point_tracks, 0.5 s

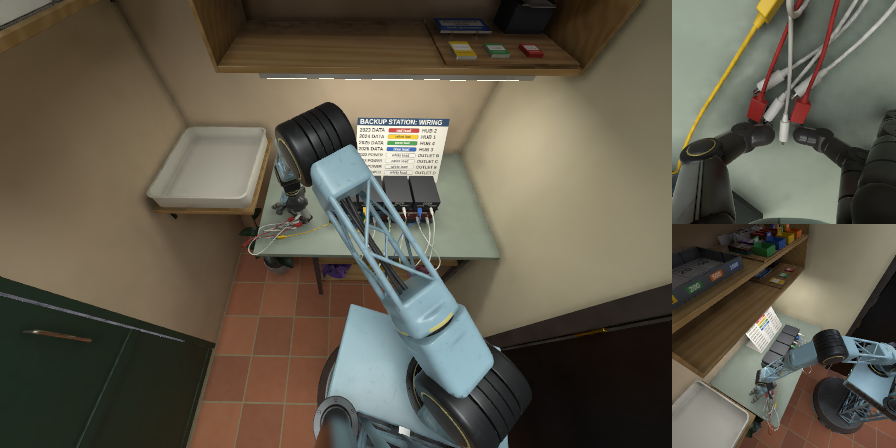R -174 -32 1094, 0 55 83, -80 -50 33, 21, tips 0 -23 158, 30 124 157, 0 21 160, -30 123 159. Base. Camera 899, 0 -55 -83
0: (293.6, 199.6, 0.994)
1: (300.7, 218.3, 1.087)
2: (294.1, 214.0, 1.101)
3: (0.000, -0.023, 0.158)
4: (0.030, 0.124, 0.157)
5: (0.000, 0.021, 0.160)
6: (-0.030, 0.123, 0.159)
base: (0.000, 0.000, 0.000)

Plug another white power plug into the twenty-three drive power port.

0: (293.5, 199.8, 0.994)
1: (300.6, 218.5, 1.087)
2: (294.0, 214.2, 1.100)
4: (0.030, 0.124, 0.158)
6: (-0.030, 0.125, 0.156)
